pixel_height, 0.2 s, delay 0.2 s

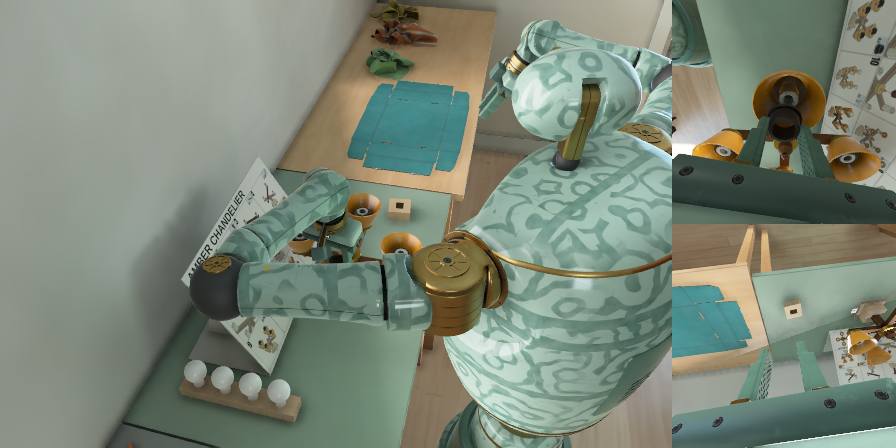R 345 721 1248, -47 88 7, -14 0 -99, 31. L -19 831 850, 9 98 18, -89 0 45, 36. Base. Camera 1047, -2 66 76, 100 3 0

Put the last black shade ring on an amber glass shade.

R484108326 L335262210500500500490 B500500500
